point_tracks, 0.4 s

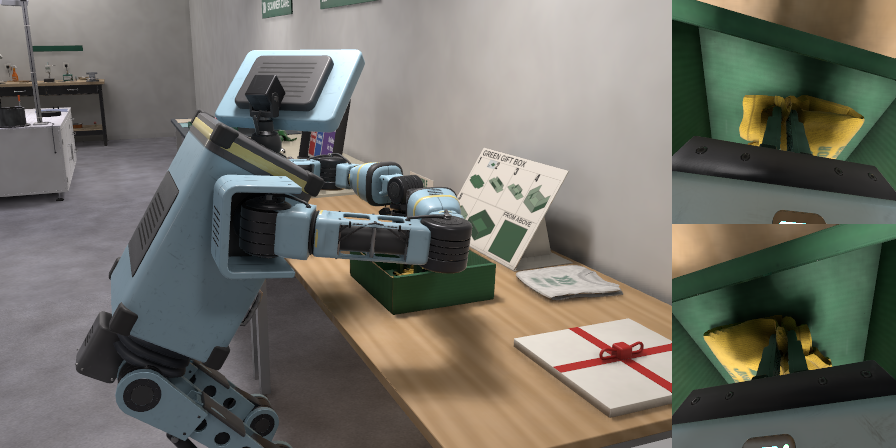R 212 146 1583, 4 94 34, -95 14 -29, 11. L 176 115 1679, 0 97 23, 94 -8 33, 9. Base. Camera 1404, -1 -96 -27
0: (421.9, 237.0, 1.542)
1: (427.6, 281.6, 1.587)
2: (415.9, 283.8, 1.578)
10: (403.7, 222.2, 1.652)
11: (407.8, 266.7, 1.684)
12: (397.6, 267.9, 1.674)
base: (0.000, 0.000, 0.000)

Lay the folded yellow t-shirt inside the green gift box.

0: (421.2, 239.0, 1.543)
1: (427.0, 283.7, 1.587)
2: (416.8, 285.8, 1.579)
10: (402.8, 224.3, 1.652)
11: (407.3, 268.6, 1.684)
12: (397.9, 269.8, 1.676)
